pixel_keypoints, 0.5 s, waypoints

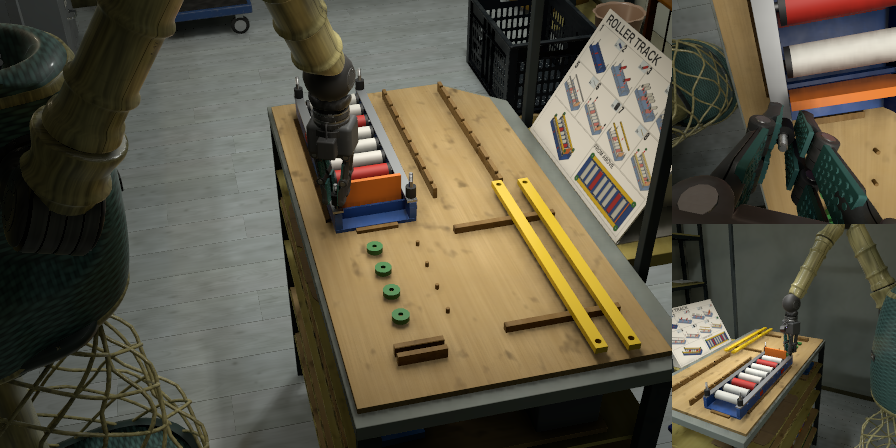R 0 -62 1576, 5 81 59, 97 11 -24, 15. Base. Camera 989, -5 -80 -60

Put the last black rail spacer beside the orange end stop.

R496370504494453502504455505
